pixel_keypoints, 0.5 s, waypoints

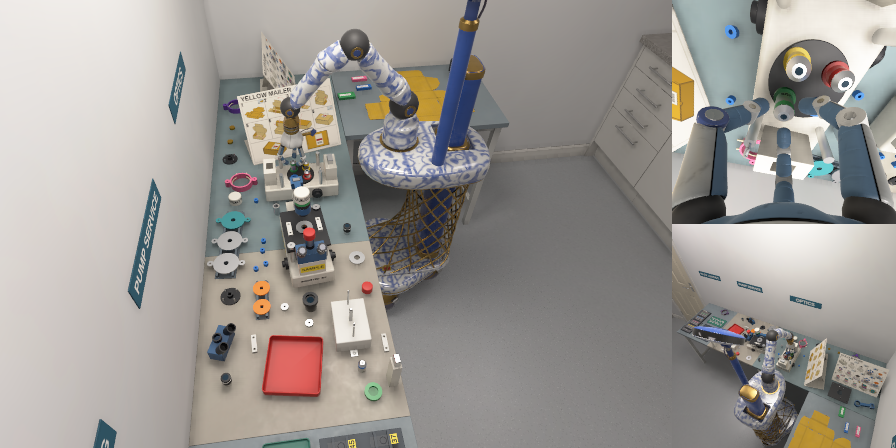R -175 -261 1782, -4 65 76, -11 75 -65, 38, tips 0 -27 146, 24 14 147, -23 13 146. Base. Camera 2093, 0 -66 -75

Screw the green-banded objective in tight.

R455369501450399497463408506t500500500i501501499m500500500 B500500500
